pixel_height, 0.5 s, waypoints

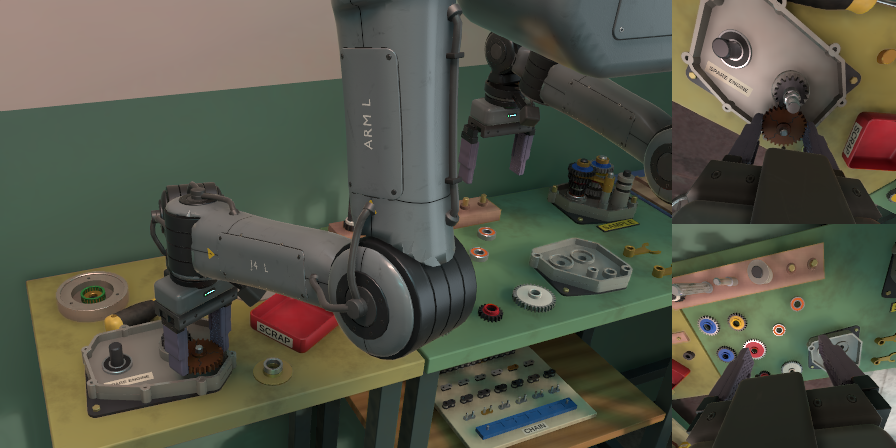R 293 526 1129, 0 100 0, 91 0 41, 94. L -145 639 763, 0 100 0, 66 0 75, 58. Base. Camera 682, 3 50 87, 100 -5 0

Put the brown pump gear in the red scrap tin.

R491169156 L198335069500500500493 B500500500
